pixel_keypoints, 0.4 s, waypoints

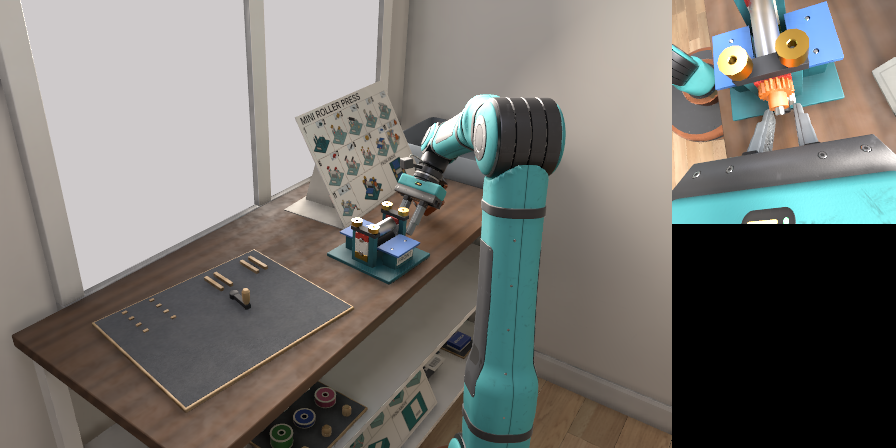R 162 8 1463, -43 90 -6, -75 -32 57, 27. Camera 740, 2 -88 -47

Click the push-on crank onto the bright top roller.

R589429500576501500560492500
